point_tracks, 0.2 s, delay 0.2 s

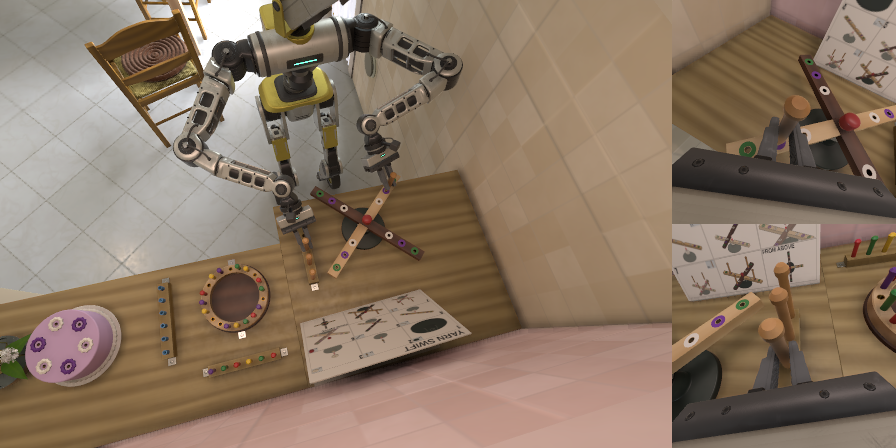R -96 72 1050, 30 89 34, -90 38 -19, 15. L 179 -132 1077, 39 83 39, -84 50 -23, 15. Base. Camera 1094, 6 -33 -94
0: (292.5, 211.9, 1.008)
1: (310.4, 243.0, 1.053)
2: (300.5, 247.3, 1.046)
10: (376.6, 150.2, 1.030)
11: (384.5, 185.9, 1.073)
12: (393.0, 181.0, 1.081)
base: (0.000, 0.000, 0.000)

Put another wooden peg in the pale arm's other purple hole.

0: (299.7, 207.1, 0.961)
1: (317.5, 240.0, 1.005)
2: (311.7, 242.9, 1.001)
10: (376.6, 150.2, 1.030)
11: (386.4, 184.8, 1.075)
12: (391.2, 182.0, 1.079)
